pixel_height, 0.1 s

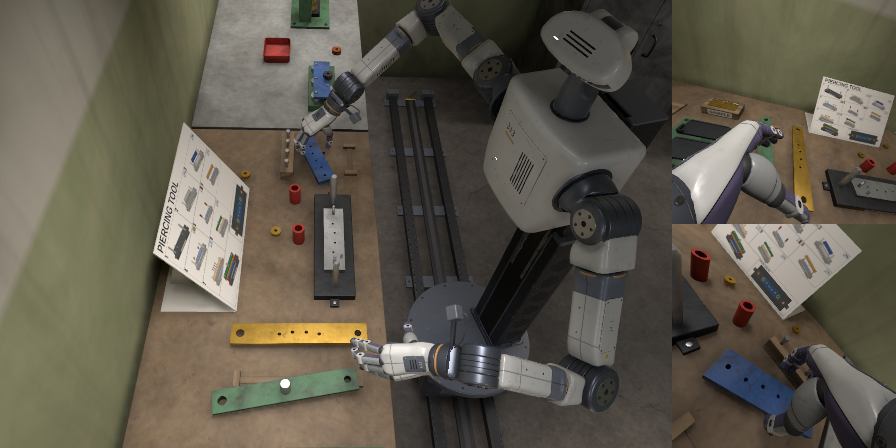R -14 1158 1199, -1 100 0, -93 -1 -37, 70, tips 15 5 124, 24 90 125, 6 89 125, -10 40 66, -21 39 59. L 138 990 483, -28 64 72, 93 0 37, 96, tips 15 12 123, 21 -106 124, 4 -106 125, -13 -107 122, -28 -104 102. Base. Camera 1219, 3 79 61, 100 -4 0

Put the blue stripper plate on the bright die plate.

R314152041500500500501t500499500i500500500m500500500r500499500l501500499 L381334229 B500500500
